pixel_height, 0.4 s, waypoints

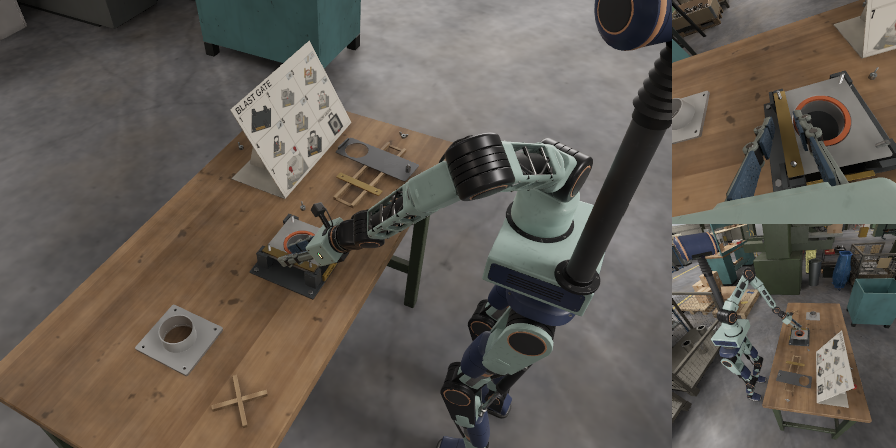R -123 1063 924, -66 67 35, 47 1 88, 36. Base. Camera 1140, -1 72 69, 100 1 0

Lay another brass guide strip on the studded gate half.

R290249092500500500501 B500500500
